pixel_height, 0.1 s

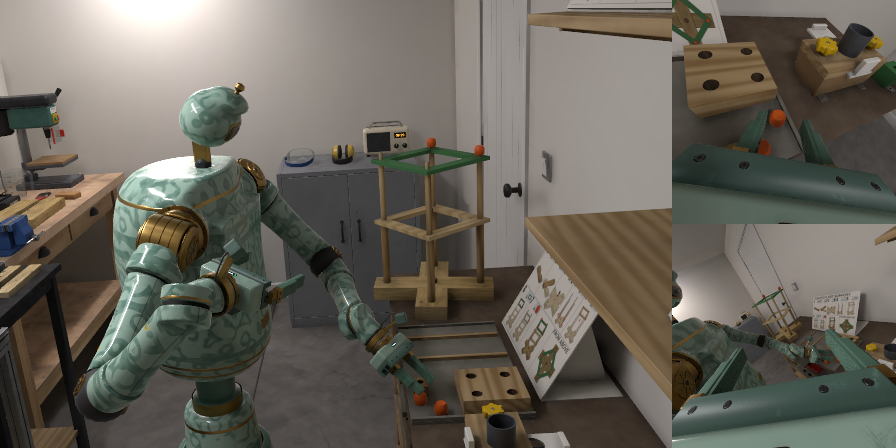R -144 424 1127, 52 7 85, 82 23 -52, 110. L 144 829 1405, 69 58 -44, -54 0 -84, 46. Base. Camera 911, -2 30 95, 100 7 0

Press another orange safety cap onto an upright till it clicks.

L429387070500500500500 B500500500
